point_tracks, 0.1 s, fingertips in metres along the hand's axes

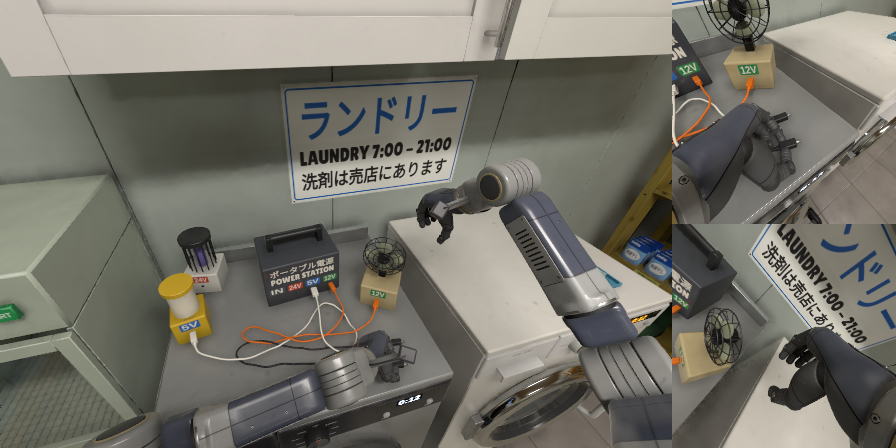R 224 14 676, 7 70 71, -41 -62 66, 44, tips 15 17 124, 21 76 125, 4 76 125, -12 77 122, -27 79 109. L 130 310 634, 53 70 48, -1 57 -82, 1, tips 18 -34 106, 18 -57 108, 6 -44 67, -9 -40 59, -21 -40 53. Base. Camera 1462, 0 -82 -57
0: (441.1, 188.5, 0.591)
1: (440.3, 238.2, 0.655)
2: (423.0, 220.7, 0.697)
3 thumb: (0.015, 0.017, 0.124)
4 index: (0.021, 0.076, 0.125)
5 middle: (0.004, 0.076, 0.125)
6 ring: (-0.012, 0.077, 0.122)
7 little: (-0.027, 0.079, 0.109)
10: (368.3, 336.9, 0.576)
11: (395.3, 369.7, 0.625)
12: (393.7, 360.3, 0.642)
13 thumb: (0.018, -0.034, 0.106)
14 index: (0.018, -0.057, 0.108)
15 middle: (0.006, -0.044, 0.067)
16 ring: (-0.009, -0.040, 0.059)
17 little: (-0.021, -0.040, 0.053)
base: (0.000, 0.000, 0.000)

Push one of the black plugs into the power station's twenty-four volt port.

0: (437.5, 187.8, 0.593)
1: (438.1, 238.6, 0.654)
2: (419.1, 219.2, 0.701)
3 thumb: (0.015, 0.013, 0.124)
4 index: (0.021, 0.080, 0.125)
5 middle: (0.004, 0.080, 0.125)
6 ring: (-0.012, 0.081, 0.122)
7 little: (-0.027, 0.083, 0.109)
10: (368.2, 336.1, 0.574)
11: (395.1, 368.6, 0.624)
12: (393.6, 359.7, 0.640)
13 thumb: (0.020, -0.052, 0.096)
14 index: (0.022, -0.040, 0.097)
15 middle: (0.006, -0.044, 0.064)
16 ring: (-0.009, -0.041, 0.057)
17 little: (-0.021, -0.040, 0.052)
